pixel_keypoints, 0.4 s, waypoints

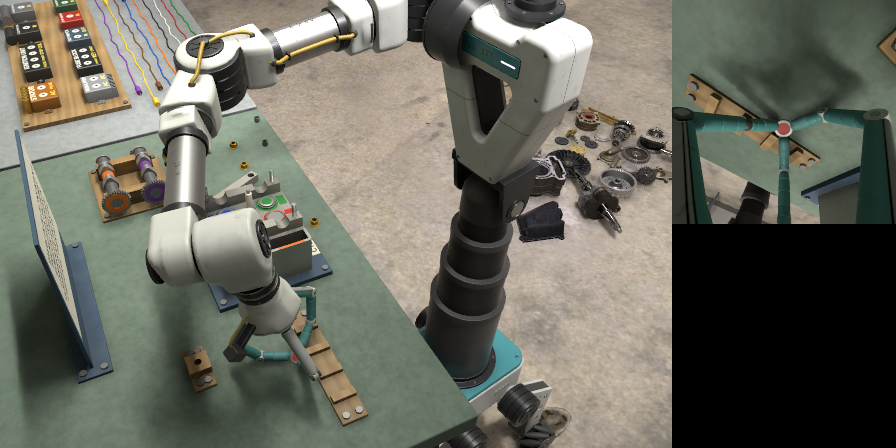R -52 211 943, 23 64 73, -53 -55 64, 19, tips 0 -15 168, 14 8 168, -14 8 168. Camera 777, 0 -74 -68

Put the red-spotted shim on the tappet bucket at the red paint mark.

R441640496468711501460695491t500504497i494496496m506496496
